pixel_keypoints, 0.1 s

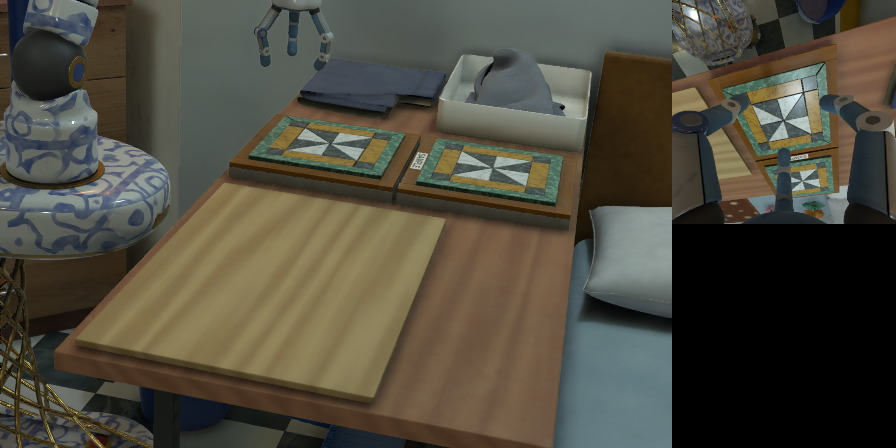R -78 -299 1998, -8 91 41, 84 -16 51, 89, tips 0 -53 147, 46 27 146, -45 27 146. Base. Camera 723, 7 -91 -40

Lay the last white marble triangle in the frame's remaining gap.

done
